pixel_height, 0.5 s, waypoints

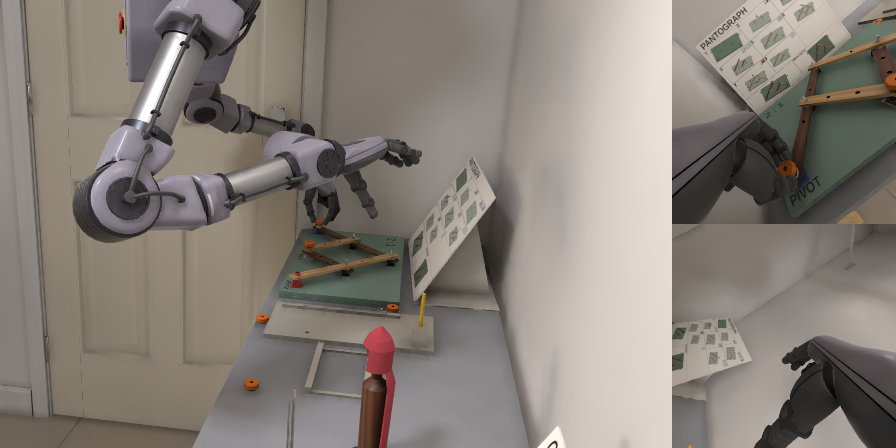R 112 344 1278, 65 71 27, 44 -64 63, 96, tips 15 -12 123, 26 105 124, 5 106 125, -16 106 122, -40 102 103. L -8 630 1955, -1 100 0, -98 -1 18, 18, tips 15 -31 124, 22 -64 125, 5 -65 125, -12 -43 56, -28 -40 51. Base. Camera 690, 2 31 95, 100 -6 0

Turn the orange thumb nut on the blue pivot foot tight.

R387185346i500500500m500500500r500500500 L319218060500500500485t501488496i499507498m500505498r500500500l500500500 B500500500
